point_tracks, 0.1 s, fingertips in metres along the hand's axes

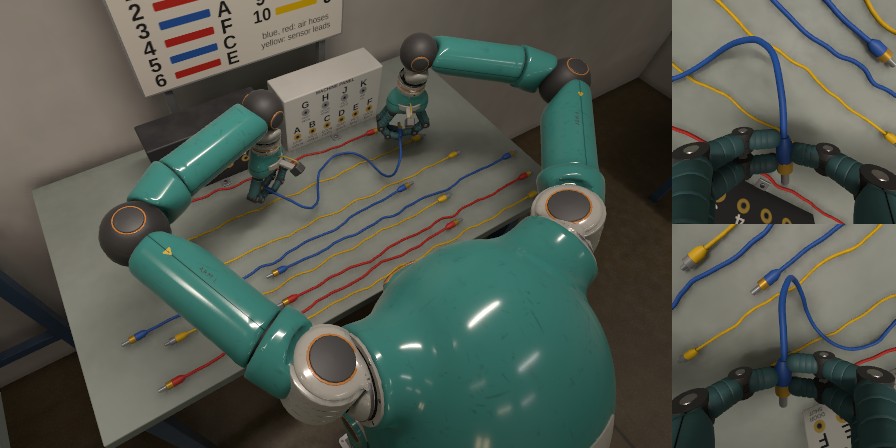R 152 -214 1046, -3 50 86, -100 1 -4, 6, tips 0 -13 130, 12 10 131, -12 10 131. L -149 -71 955, -9 54 84, -45 73 -52, 7, tips 0 13 129, 12 -11 131, -12 -11 131. Base. Camera 850, 3 -56 -83
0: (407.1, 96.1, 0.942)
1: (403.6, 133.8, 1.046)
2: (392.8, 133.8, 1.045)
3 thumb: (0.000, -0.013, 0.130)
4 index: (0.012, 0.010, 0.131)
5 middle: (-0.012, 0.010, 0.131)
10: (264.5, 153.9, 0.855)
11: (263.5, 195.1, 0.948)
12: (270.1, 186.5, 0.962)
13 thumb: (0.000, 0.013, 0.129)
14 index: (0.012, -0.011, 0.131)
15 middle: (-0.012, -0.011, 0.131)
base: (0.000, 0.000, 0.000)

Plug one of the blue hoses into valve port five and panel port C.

0: (388.8, 103.3, 0.950)
1: (385.4, 139.8, 1.055)
2: (377.3, 140.7, 1.052)
3 thumb: (0.000, -0.002, 0.123)
4 index: (0.012, 0.001, 0.126)
5 middle: (-0.012, 0.000, 0.126)
10: (265.7, 153.3, 0.877)
11: (265.3, 191.6, 0.973)
12: (271.2, 186.1, 0.983)
13 thumb: (0.000, 0.005, 0.124)
14 index: (0.012, -0.004, 0.127)
15 middle: (-0.012, -0.005, 0.127)
